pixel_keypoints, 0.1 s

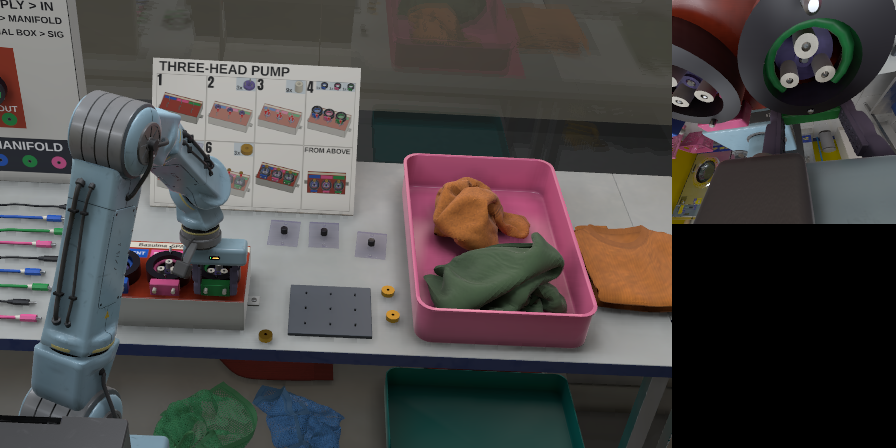R -232 107 1619, -5 88 46, 100 4 4, 49. Camera 1177, 5 -79 -61

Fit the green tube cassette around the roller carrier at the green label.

R365502501348593502382594501
